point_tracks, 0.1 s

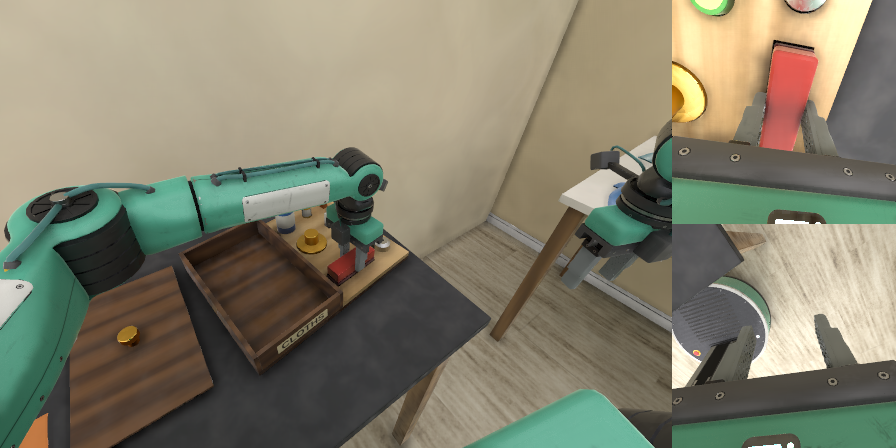R 382 76 453, -1 76 66, 97 -14 18, 60. L 34 74 643, 1 76 65, 67 48 -57, 35. Base. Head -20 40. Camera 525, 0 -76 -65
0: (644.8, 211.4, 0.374)
1: (568.0, 278.7, 0.446)
2: (612.0, 269.5, 0.460)
10: (353.1, 213.9, 0.565)
11: (360.5, 265.1, 0.628)
12: (342.3, 250.9, 0.659)
base: (0.000, 0.000, 0.000)
head: (-0.352, 0.701)

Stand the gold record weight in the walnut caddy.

0: (645.0, 211.3, 0.374)
1: (568.1, 278.6, 0.446)
2: (612.1, 269.3, 0.460)
10: (353.1, 215.0, 0.568)
11: (359.7, 265.4, 0.631)
12: (343.0, 252.3, 0.660)
head: (-0.352, 0.703)
